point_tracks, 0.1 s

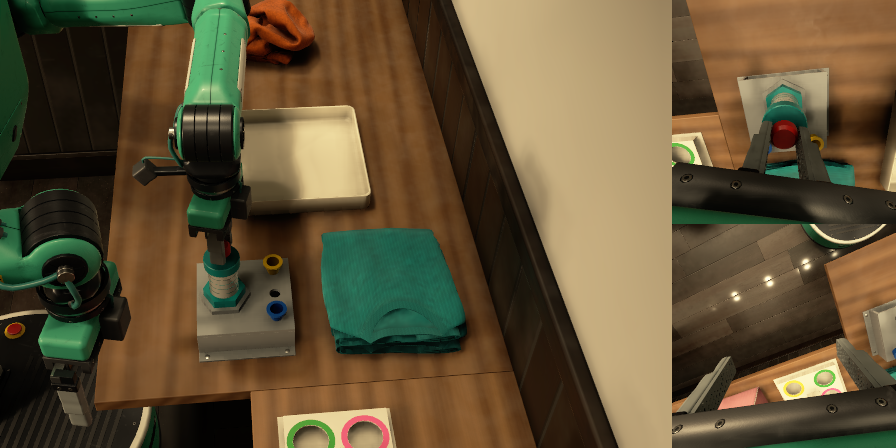R -261 158 965, -3 69 72, 11 -71 69, 110. L -162 33 1244, -3 70 71, 17 -70 69, 26. Base. Camera 1077, 3 -70 -72
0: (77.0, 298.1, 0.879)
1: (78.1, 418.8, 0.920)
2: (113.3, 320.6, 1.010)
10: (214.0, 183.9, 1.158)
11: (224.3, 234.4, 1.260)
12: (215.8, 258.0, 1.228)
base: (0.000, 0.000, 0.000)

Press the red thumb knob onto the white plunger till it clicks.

0: (77.8, 298.2, 0.879)
1: (78.8, 419.0, 0.920)
2: (114.0, 320.9, 1.010)
10: (214.5, 185.3, 1.160)
11: (223.6, 237.7, 1.258)
12: (216.9, 256.4, 1.233)
